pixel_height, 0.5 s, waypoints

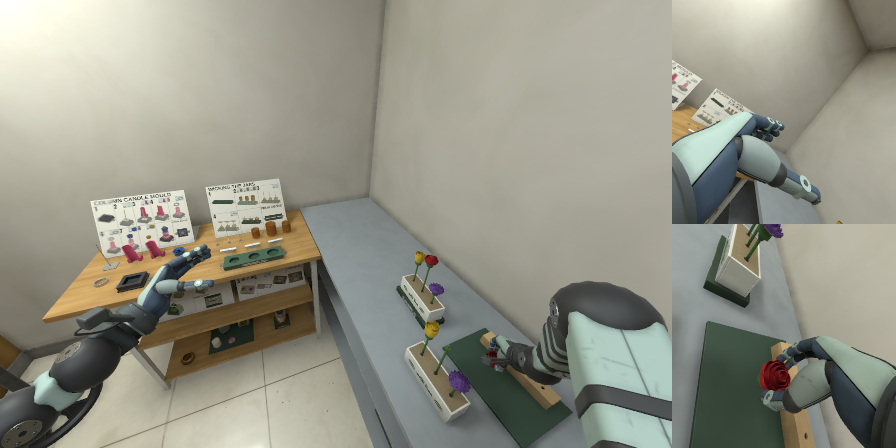R 465 679 345, 3 100 3, 39 -4 92, 40, tips 13 13 104, 20 65 105, 5 66 105, -8 34 52. L -263 310 339, 87 -9 48, 49 14 -86, 81, tips 13 10 103, 18 -89 104, 3 -89 105, -11 -90 102. Base. Camera 771, 0 53 85, 100 0 0

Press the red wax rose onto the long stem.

R479339205520483492485t500506499i500497500m500498499r500501497 L204265460
